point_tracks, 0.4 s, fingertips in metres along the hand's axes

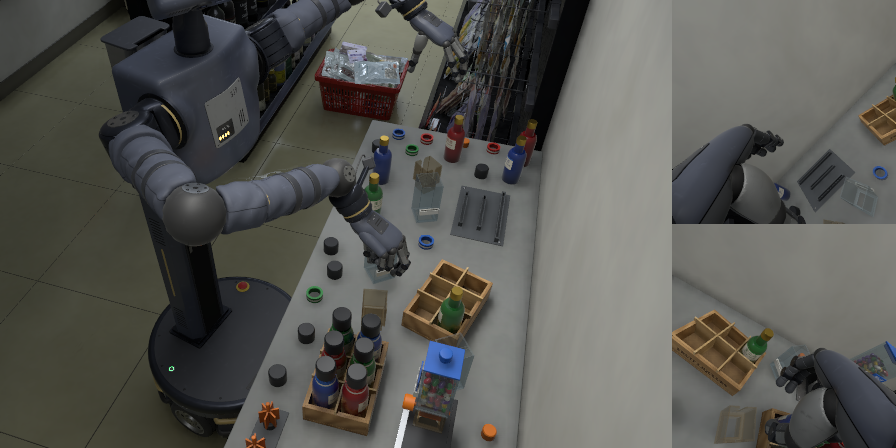R 97 80 1223, -1 72 69, 87 34 -34, 40, tips 15 19 124, 24 74 125, 7 74 125, -10 41 66, -21 39 60. L 228 -351 1375, 8 75 66, -87 -28 41, 96, tips 15 12 123, 21 -106 124, 4 -106 125, -13 -107 122, -28 -104 102. Base. Camera 1927, 2 -71 -70
0: (386.5, 219.8, 1.140)
1: (369.4, 256.7, 1.234)
2: (395.6, 267.4, 1.213)
3 thumb: (0.015, 0.019, 0.124)
4 index: (0.024, 0.074, 0.125)
5 middle: (0.007, 0.074, 0.125)
6 ring: (-0.010, 0.041, 0.066)
7 little: (-0.021, 0.039, 0.060)
10: (435.5, 20.7, 1.296)
11: (410.5, 66.9, 1.399)
12: (457.5, 75.5, 1.351)
13 thumb: (0.015, 0.012, 0.123)
14 index: (0.021, -0.106, 0.124)
15 middle: (0.004, -0.106, 0.125)
16 ring: (-0.013, -0.107, 0.122)
17 little: (-0.028, -0.104, 0.102)
base: (0.000, 0.000, 0.000)

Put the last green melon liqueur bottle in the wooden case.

0: (390.1, 182.0, 1.226)
1: (372.4, 221.4, 1.315)
2: (399.3, 226.0, 1.305)
3 thumb: (0.015, 0.020, 0.124)
5 middle: (0.006, 0.074, 0.125)
10: (427.5, 10.4, 1.360)
11: (401.9, 53.5, 1.464)
12: (446.3, 63.7, 1.421)
